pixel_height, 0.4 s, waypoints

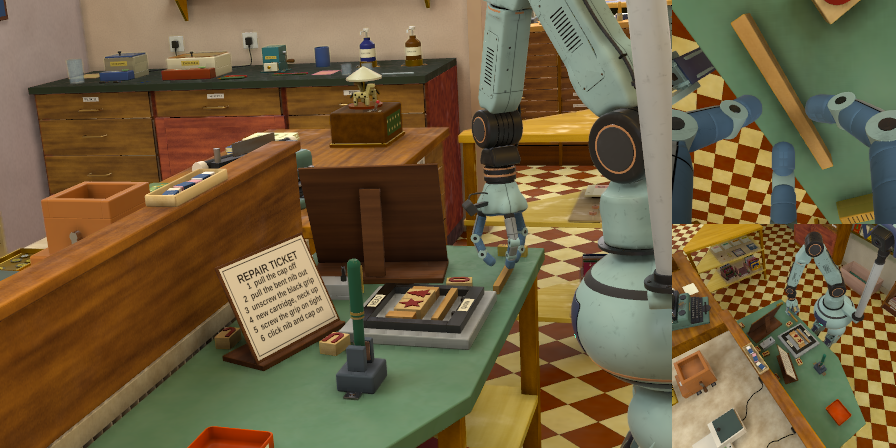R 278 602 1858, 2 100 -7, -19 8 98, 36, tips 0 -26 147, 23 13 147, -23 12 147. Base. Camera 650, -2 26 96, 100 8 0

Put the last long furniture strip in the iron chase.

R504262037500500500499t500501500i500500500m500500500 B500499500
